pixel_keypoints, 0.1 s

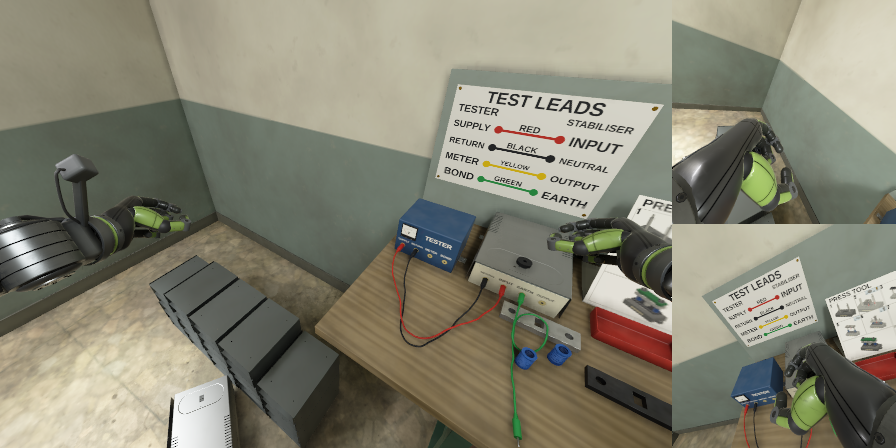R 372 17 459, -50 -2 86, 82 -33 47, 13, tips 17 27 106, 17 67 108, 7 43 74, -10 41 66, -22 39 60. L -284 -15 507, 61 4 79, 70 43 -57, 12, tips 17 -28 106, 17 -67 108, 6 -43 74, -10 -40 66, -21 -39 60. Base. Camera 602, 0 -81 -59

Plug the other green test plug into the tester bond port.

R821520500710517503717509497t500500500i500500500m500500500r500500499l500500499 L270480504354495500347482507t500500500i500500500m500500500r500500500l500500500 B500500500
